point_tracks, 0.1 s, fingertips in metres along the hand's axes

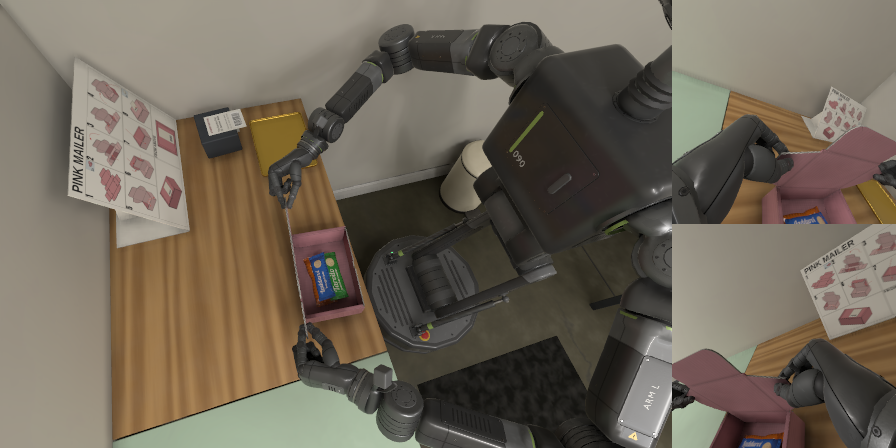R -121 -50 783, 4 100 -6, -100 3 -8, 0, tips 15 39 124, 17 51 125, 7 44 71, -10 40 63, -21 39 57. L -59 213 659, -35 -63 70, 93 -29 20, 0, tips 15 -40 124, 17 -52 126, 7 -44 70, -10 -40 62, -21 -39 56. Base. Camera 1665, 6 -43 -90
0: (283.1, 152.7, 0.789)
1: (288.7, 202.2, 0.783)
2: (280.2, 202.4, 0.782)
3 thumb: (0.015, 0.039, 0.124)
4 index: (0.017, 0.051, 0.125)
5 middle: (0.007, 0.044, 0.071)
6 ring: (-0.010, 0.040, 0.063)
7 little: (-0.021, 0.039, 0.057)
10: (324.7, 387.4, 0.575)
11: (310.1, 327.3, 0.661)
12: (300.7, 330.8, 0.657)
13 thumb: (0.015, -0.040, 0.124)
14 index: (0.017, -0.052, 0.126)
15 middle: (0.007, -0.044, 0.070)
16 ring: (-0.010, -0.040, 0.062)
17 little: (-0.021, -0.039, 0.056)
base: (0.000, 0.000, 0.000)

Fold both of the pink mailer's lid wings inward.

0: (283.9, 153.3, 0.788)
1: (289.4, 202.9, 0.782)
2: (280.9, 203.1, 0.780)
3 thumb: (0.018, 0.065, 0.112)
4 index: (0.021, 0.028, 0.114)
5 middle: (0.007, 0.044, 0.068)
6 ring: (-0.010, 0.040, 0.061)
7 little: (-0.020, 0.040, 0.055)
10: (326.1, 386.5, 0.576)
11: (310.5, 326.8, 0.661)
12: (301.1, 330.6, 0.657)
13 thumb: (0.018, -0.065, 0.113)
14 index: (0.022, -0.027, 0.113)
15 middle: (0.007, -0.044, 0.067)
16 ring: (-0.010, -0.040, 0.059)
17 little: (-0.020, -0.039, 0.054)
